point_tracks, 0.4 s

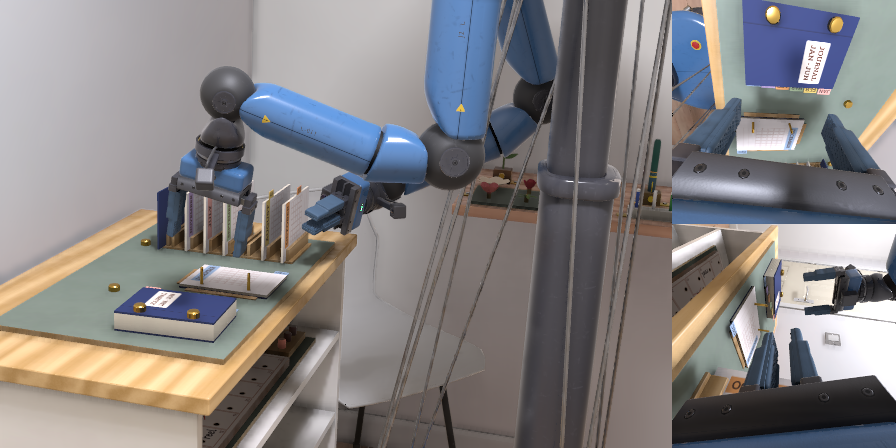R -38 -6 1662, -59 32 -74, 20 -83 -52, 18. L -189 18 1438, -18 88 45, -94 -29 18, 94. Base. Camera 1412, 4 -96 -27
0: (353.3, 198.1, 1.751)
1: (310.7, 228.8, 1.671)
2: (314.9, 210.3, 1.652)
10: (216.9, 161.2, 1.385)
11: (170.7, 224.0, 1.449)
12: (242.1, 246.7, 1.428)
base: (0.000, 0.000, 0.000)

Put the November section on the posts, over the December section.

0: (349.7, 162.2, 1.774)
1: (315.0, 199.0, 1.695)
2: (322.9, 183.6, 1.671)
10: (216.8, 161.2, 1.385)
11: (170.6, 224.0, 1.449)
12: (242.0, 246.7, 1.428)
